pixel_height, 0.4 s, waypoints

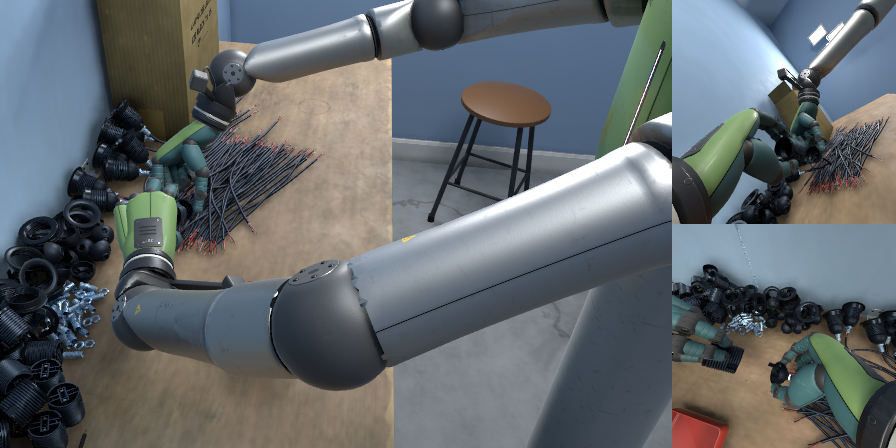R -198 620 826, 19 78 -60, -96 28 7, 16, tips 16 25 124, 18 67 125, 6 45 63, -10 43 56, -22 42 51. L -201 570 739, -12 56 82, 13 83 -55, 30, tips 17 -23 124, 25 -69 126, 7 -67 125, -10 -43 56, -22 -42 51. Camera 714, 4 61 79, 100 -6 0

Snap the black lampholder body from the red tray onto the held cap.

R183207094500500500485t504527491i501474490r500500500l501499500 L166215144500499500486t505458481i496525491m499519491r500500500l501501501
